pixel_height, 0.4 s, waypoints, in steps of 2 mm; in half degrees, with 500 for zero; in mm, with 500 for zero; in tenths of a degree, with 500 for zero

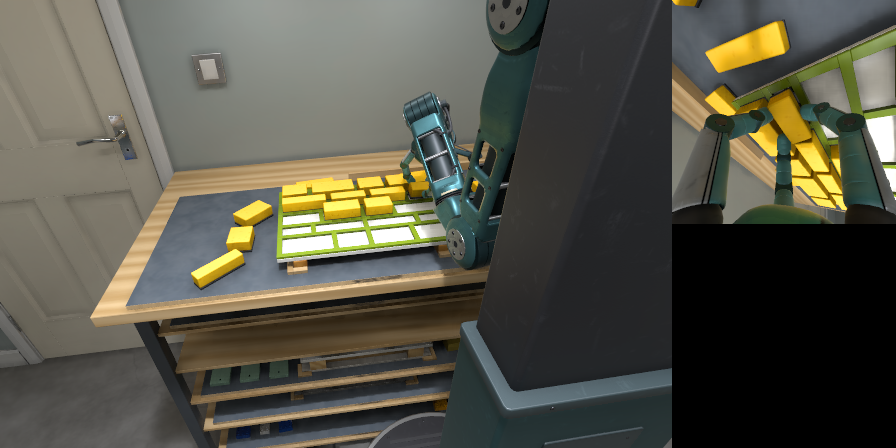R 191 438 824, -9 94 31, -80 12 -59, 36, tips 0 -23 152, 26 15 153, -22 13 152. Base. Camera 1404, -3 55 83, 100 5 0

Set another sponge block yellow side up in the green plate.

R422184481500503494485t500504498i489496496m505498498 B500500500
